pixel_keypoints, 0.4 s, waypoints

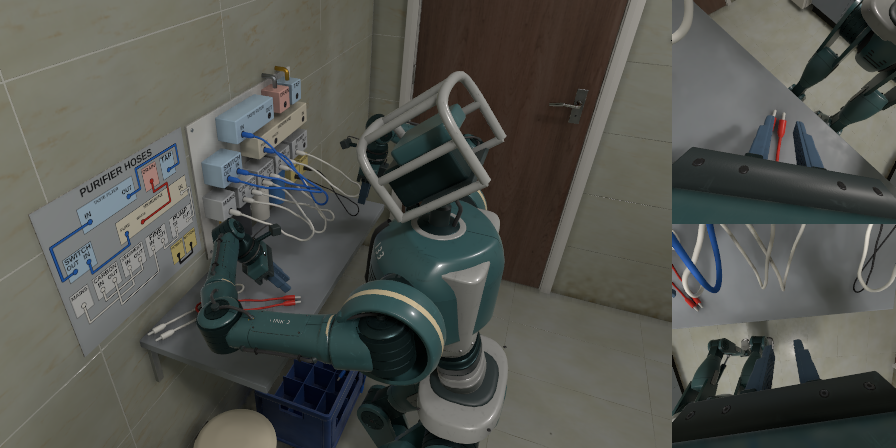R 77 -77 1395, -17 79 59, 26 -55 80, 28. L -132 151 1292, 58 61 53, 17 55 -82, 28. Base. Camera 1763, 1 -83 -56

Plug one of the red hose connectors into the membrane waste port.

R536402500 L418572519451617519449598518 B500500500
